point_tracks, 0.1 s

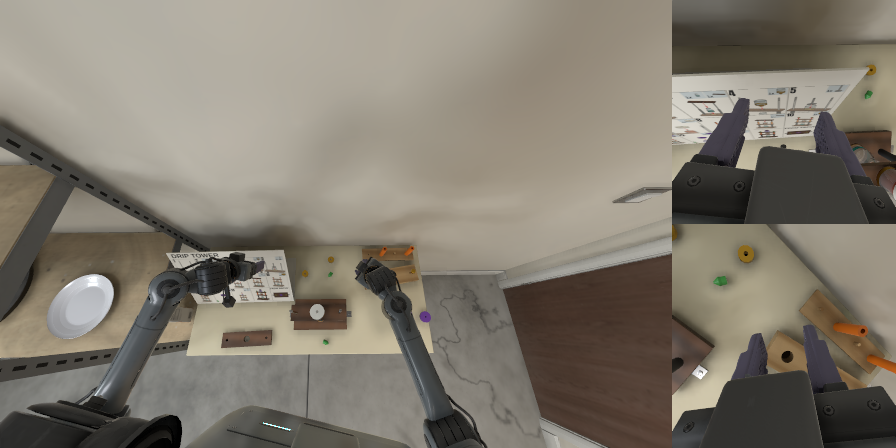R 101 167 856, -14 1 99, 59 -80 9, 40. L -289 131 756, 8 -1 100, 98 17 -8, 69. Base. Head 11 66. Camera 1038, 0 -41 -91
0: (371.0, 273.4, 0.737)
1: (357.0, 273.0, 0.853)
2: (366.1, 260.3, 0.858)
10: (229.8, 269.4, 0.637)
11: (261.9, 264.3, 0.753)
12: (237.0, 259.4, 0.760)
base: (0.000, 0.000, 0.000)
head: (0.193, 1.151)

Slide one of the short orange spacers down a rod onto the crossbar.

0: (379.9, 272.2, 0.755)
1: (363.7, 269.2, 0.871)
2: (374.3, 258.3, 0.876)
10: (229.9, 269.4, 0.637)
11: (261.9, 264.3, 0.753)
12: (237.0, 259.4, 0.760)
head: (0.191, 1.150)
